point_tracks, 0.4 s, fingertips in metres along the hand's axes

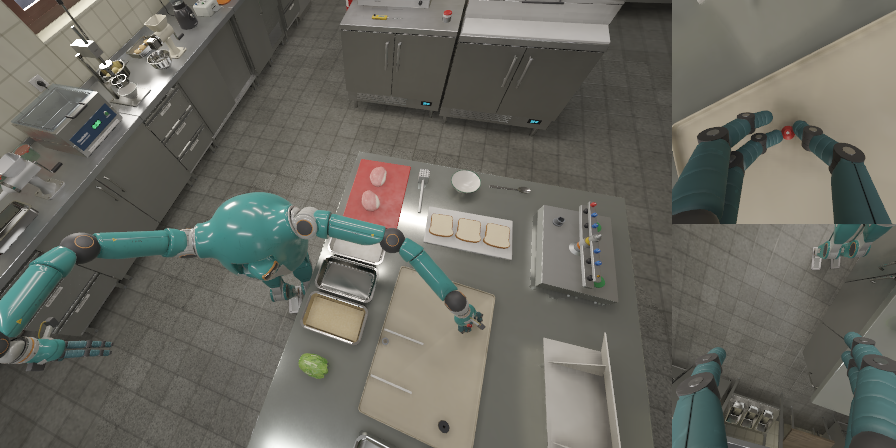R -747 381 825, 12 46 88, 98 -20 -3, 126, tips 0 -75 146, 12 74 147, -12 74 147. L 541 403 1115, 54 58 61, -70 71 -6, 16, tips 0 18 148, 12 -20 147, -12 -8 146. Base. Camera 1257, -12 -46 -88
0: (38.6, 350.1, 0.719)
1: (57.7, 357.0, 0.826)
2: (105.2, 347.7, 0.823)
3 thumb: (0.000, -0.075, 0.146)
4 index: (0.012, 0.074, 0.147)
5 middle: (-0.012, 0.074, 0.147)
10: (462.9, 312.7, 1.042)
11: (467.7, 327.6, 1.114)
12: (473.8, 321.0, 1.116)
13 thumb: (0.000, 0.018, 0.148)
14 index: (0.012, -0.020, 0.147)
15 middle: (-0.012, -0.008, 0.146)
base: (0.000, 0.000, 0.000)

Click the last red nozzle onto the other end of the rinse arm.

0: (38.7, 350.2, 0.718)
1: (57.7, 357.0, 0.826)
2: (105.2, 347.8, 0.822)
10: (464.8, 311.7, 1.019)
11: (470.8, 325.5, 1.092)
12: (474.5, 321.6, 1.093)
13 thumb: (0.000, 0.017, 0.147)
14 index: (0.012, -0.021, 0.147)
15 middle: (-0.012, 0.000, 0.142)
